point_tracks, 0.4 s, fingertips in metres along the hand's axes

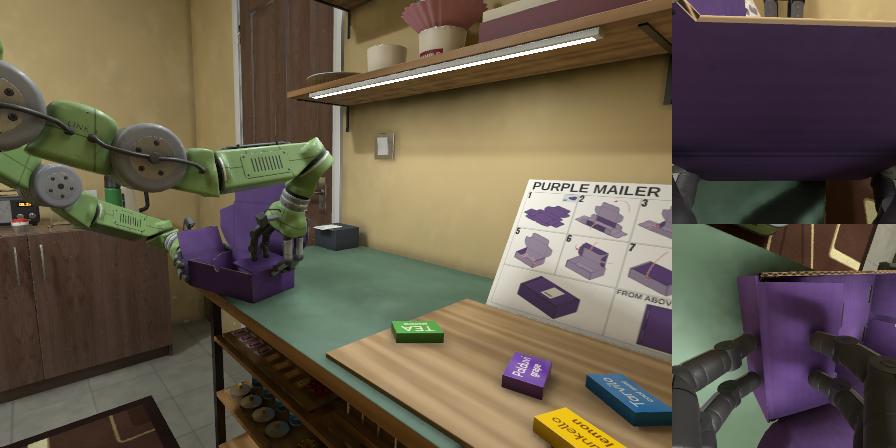R -148 85 853, -39 84 38, -74 -53 41, 41, tips 19 -29 146, 18 28 146, -18 28 146, -18 -29 146. L -308 106 965, 80 31 -52, -57 12 -81, 126, tips 18 90 134, 18 -86 139, -18 -72 145, -18 77 143. Base. Camera 1136, 1 -99 -16
0: (287.1, 215.6, 0.807)
1: (278.3, 268.6, 0.841)
2: (260.1, 253.0, 0.866)
3 thumb: (0.019, -0.029, 0.146)
4 index: (0.018, 0.028, 0.146)
5 middle: (-0.018, 0.028, 0.146)
6 ring: (-0.018, -0.029, 0.146)
10: (185.9, 248.5, 1.027)
11: (188.4, 271.0, 0.906)
12: (236.4, 258.8, 1.024)
13 thumb: (0.018, 0.090, 0.134)
14 index: (0.018, -0.086, 0.139)
15 middle: (-0.018, -0.072, 0.145)
16 ring: (-0.018, 0.077, 0.143)
base: (0.000, 0.000, 0.000)

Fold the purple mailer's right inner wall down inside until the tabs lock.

0: (273.1, 218.2, 0.830)
1: (277.3, 273.5, 0.844)
2: (257.4, 264.7, 0.875)
4 index: (0.018, 0.029, 0.147)
5 middle: (-0.018, 0.029, 0.147)
6 ring: (-0.018, -0.029, 0.147)
10: (185.9, 248.7, 1.027)
11: (188.4, 271.2, 0.906)
12: (236.4, 259.1, 1.024)
13 thumb: (0.018, 0.089, 0.134)
14 index: (0.018, -0.083, 0.141)
15 middle: (-0.018, -0.037, 0.151)
16 ring: (-0.018, 0.036, 0.151)
